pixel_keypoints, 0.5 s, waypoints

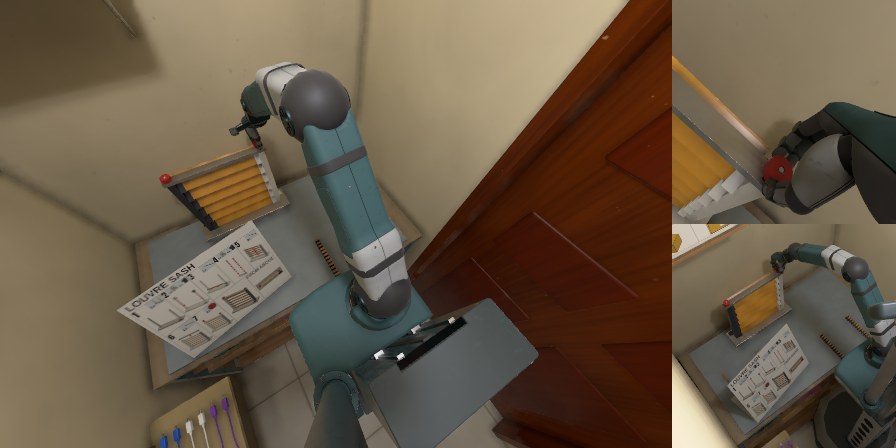R -284 -291 810, 0 51 86, -55 -72 42, 23, tips 15 29 123, 22 67 125, 5 66 125. Base. Camera 1695, 0 -51 -86

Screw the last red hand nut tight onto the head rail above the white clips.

R410334503422384506420377499t502519493i499484495m500493498 B500500500
